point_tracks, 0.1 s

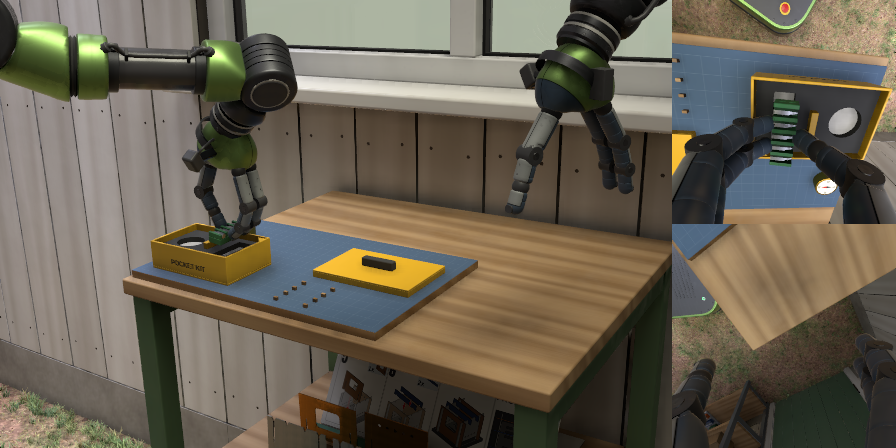R 252 -38 897, 3 95 31, 87 -18 46, 126, tips 0 -75 146, 12 74 147, -12 74 147. L -150 -1 1174, -1 92 38, -82 -22 52, 17, tips 0 16 145, 12 -17 147, -12 -17 147. Base. Camera 1237, -4 -95 -31
0: (574.2, 75.9, 0.861)
1: (515.9, 198.9, 0.864)
2: (616.6, 177.5, 0.931)
3: (0.000, -0.075, 0.146)
4: (0.012, 0.074, 0.147)
5: (-0.012, 0.074, 0.147)
10: (225.3, 140.9, 1.128)
11: (218.9, 219.7, 1.184)
12: (238.5, 225.6, 1.165)
13: (0.000, 0.016, 0.145)
14: (0.012, -0.017, 0.147)
15: (-0.012, -0.017, 0.147)
base: (0.000, 0.000, 0.000)

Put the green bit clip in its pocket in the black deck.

0: (574.2, 76.0, 0.860)
1: (515.7, 198.9, 0.864)
2: (616.5, 177.5, 0.931)
10: (225.6, 145.6, 1.130)
11: (223.2, 225.3, 1.182)
12: (234.8, 228.8, 1.170)
13: (0.000, 0.008, 0.142)
14: (0.012, -0.011, 0.144)
15: (-0.012, -0.011, 0.144)
